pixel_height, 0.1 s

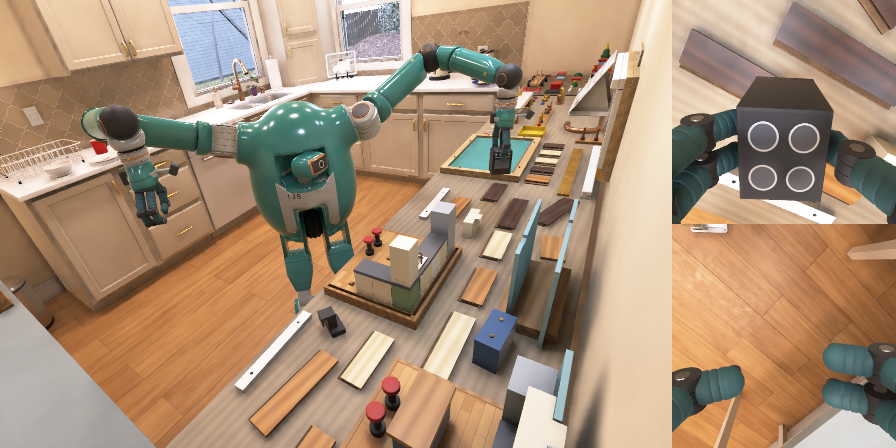R -473 361 732, 1 100 0, 19 0 -98, 43, tips 0 -31 130, 12 29 131, -12 29 131. L 486 451 1097, 1 100 0, -18 0 -98, 43, tips 0 30 145, 12 -31 146, -12 -30 147. Base. Camera 639, -7 51 86, 99 13 0

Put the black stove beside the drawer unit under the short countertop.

R162218278500500500499t500500500i500500500m500500500 L486155194500543502485t500488497i500510498m500510498 B500500500
